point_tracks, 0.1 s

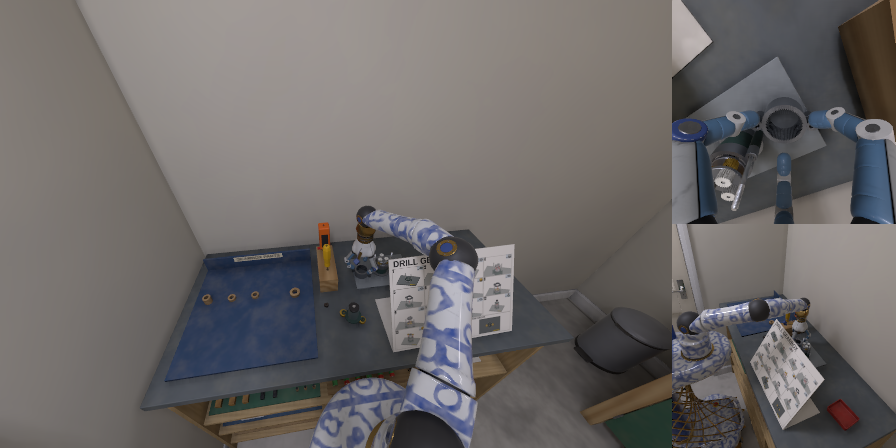R 107 173 918, 0 79 61, -61 -48 63, 61, tips 0 -39 140, 33 19 140, -33 19 140. Base. Camera 753, 0 -79 -61
0: (363.3, 243.7, 0.845)
1: (368.1, 271.4, 0.892)
2: (354.6, 259.5, 0.944)
3: (0.000, -0.039, 0.140)
4: (0.033, 0.019, 0.140)
5: (-0.033, 0.019, 0.140)
base: (0.000, 0.000, 0.000)

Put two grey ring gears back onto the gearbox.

0: (362.9, 247.4, 0.857)
1: (367.2, 274.6, 0.904)
2: (354.2, 262.6, 0.955)
5: (-0.034, 0.019, 0.140)
